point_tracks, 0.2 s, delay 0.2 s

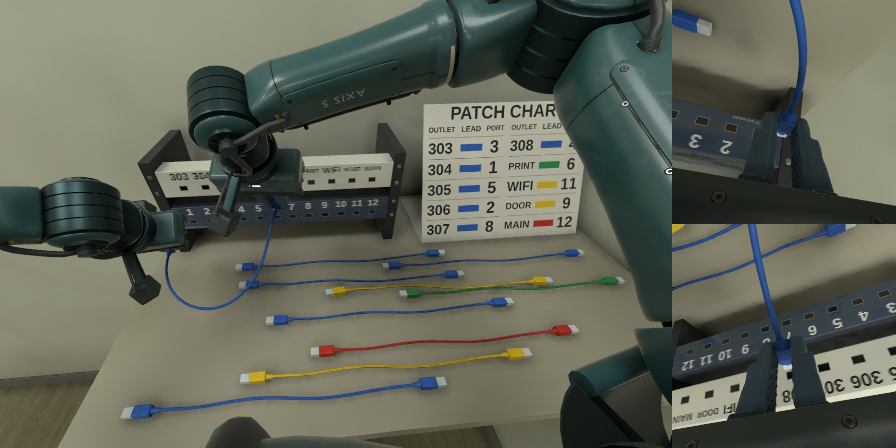R -97 -37 458, 3 32 95, -100 -2 4, 13. L -291 35 487, -16 21 96, -97 14 -19, 13. Base. Head -17 39. Camera 444, 0 -78 -63
0: (253.0, 162.1, 0.344)
1: (285.5, 200.7, 0.457)
2: (265.5, 200.4, 0.458)
10: (130.3, 230.2, 0.371)
11: (157.6, 244.7, 0.484)
12: (178.1, 241.8, 0.490)
base: (0.000, 0.000, 0.000)
head: (-0.301, 0.681)

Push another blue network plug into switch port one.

0: (244.4, 151.1, 0.342)
1: (272.1, 192.1, 0.457)
2: (255.4, 193.1, 0.455)
10: (139.2, 222.7, 0.403)
11: (171.1, 236.4, 0.519)
12: (185.9, 235.5, 0.521)
